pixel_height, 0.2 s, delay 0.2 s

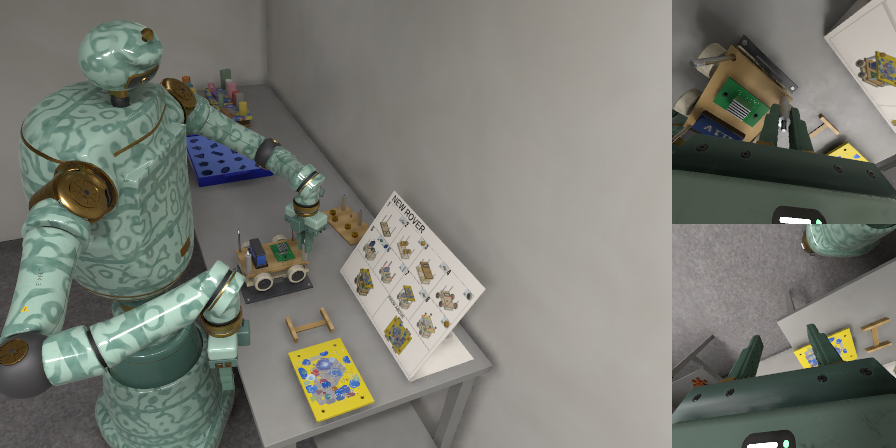R -157 785 588, 1 100 0, -13 0 99, 62. L -35 867 1063, -1 100 -1, 80 0 -60, 14. Base. Camera 1008, 4 59 80, 100 -6 0

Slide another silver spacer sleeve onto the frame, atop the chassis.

R228367223 L304245140500500500512 B500500500
